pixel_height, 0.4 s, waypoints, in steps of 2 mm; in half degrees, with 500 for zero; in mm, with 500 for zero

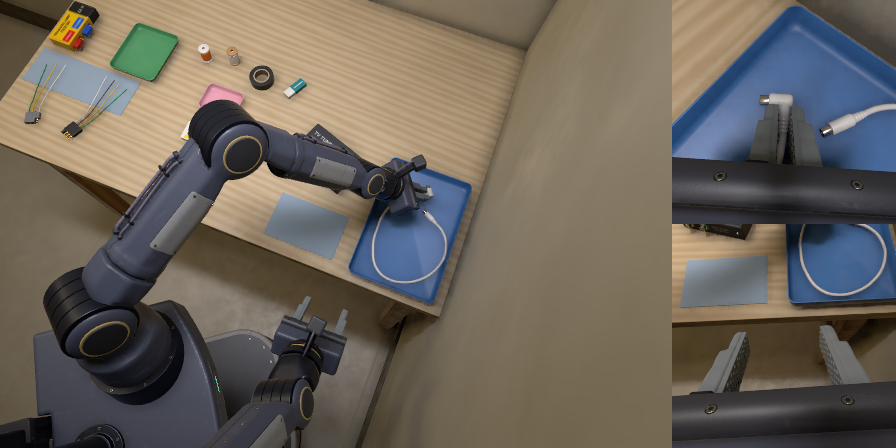R -18 842 111, 24 70 67, 94 0 -34, 60. L 202 988 397, 67 73 14, 21 0 -98, 9. Camera 1792, 0 95 31, 100 0 0

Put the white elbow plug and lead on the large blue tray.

R323310475 L422193402500499500517
